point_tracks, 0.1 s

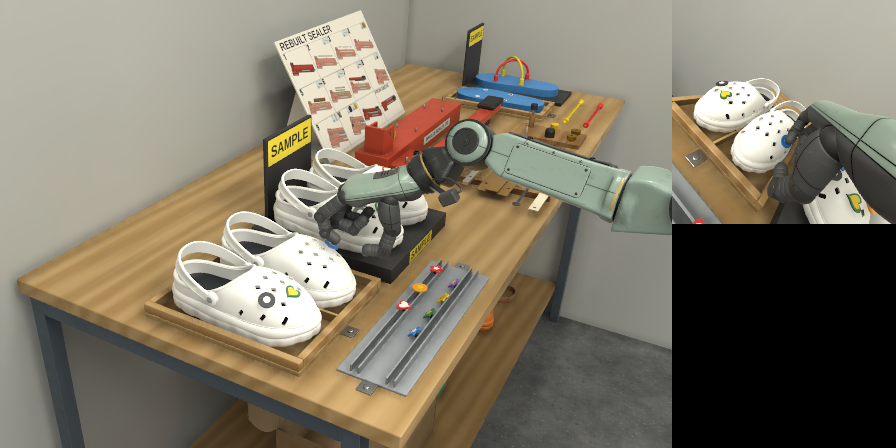R 22 42 1178, -29 86 42, -94 -34 5, 21, tips 22 28 128, 23 84 130, 8 52 89, -13 48 79. Base. Camera 644, 2 -88 -47
0: (371.3, 184.3, 1.127)
1: (360.1, 253.1, 1.177)
2: (336.6, 244.4, 1.179)
3: (0.022, 0.028, 0.128)
4: (0.023, 0.084, 0.130)
5: (0.008, 0.052, 0.089)
6: (-0.013, 0.048, 0.079)
base: (0.000, 0.000, 0.000)

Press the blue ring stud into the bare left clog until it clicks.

0: (368.6, 189.2, 1.131)
1: (359.0, 257.8, 1.181)
2: (335.4, 249.7, 1.183)
3: (0.022, 0.027, 0.129)
